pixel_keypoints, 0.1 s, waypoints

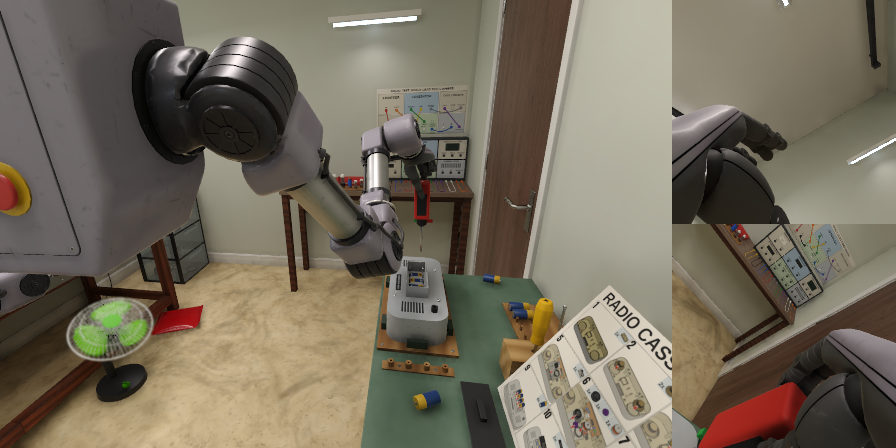R 241 -97 942, 39 83 41, 23 -51 83, 36, tips 16 20 124, 23 71 125, 5 72 125, -12 43 56, -28 40 51. L -536 -39 757, 29 -19 94, 6 98 18, 96, tips 15 12 123, 26 -105 124, 5 -106 125, -16 -106 122, -40 -102 103. Base. Camera 590, -4 -93 -35

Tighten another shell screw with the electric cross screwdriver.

R555393507568456515568447501t504545481i499479493m499479491r500499500l500499501 L204486500268510500258434500i500500500m500500500 B500500500
